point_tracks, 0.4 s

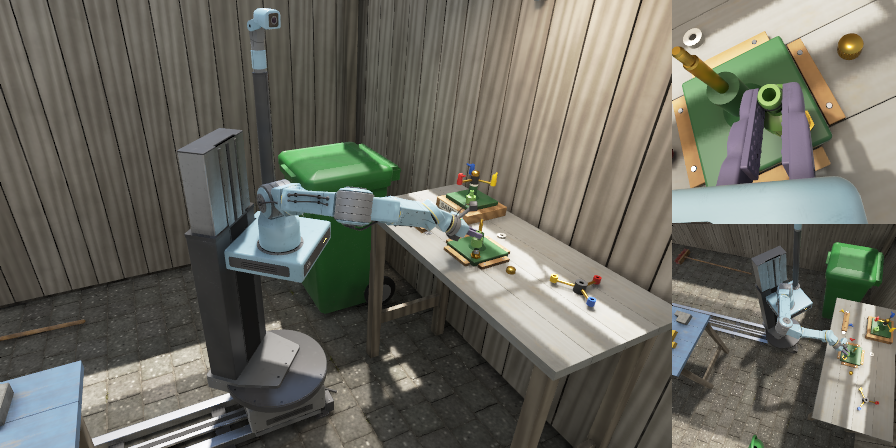R 465 36 1460, 90 33 29, 11 46 -88, 14. Base. Camera 832, 0 -88 -48
0: (446.2, 221.8, 1.426)
1: (474.4, 231.3, 1.475)
2: (478.5, 236.4, 1.445)
base: (0.000, 0.000, 0.000)

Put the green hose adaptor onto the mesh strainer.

0: (446.9, 225.4, 1.424)
1: (476.0, 235.9, 1.467)
2: (478.4, 238.9, 1.449)
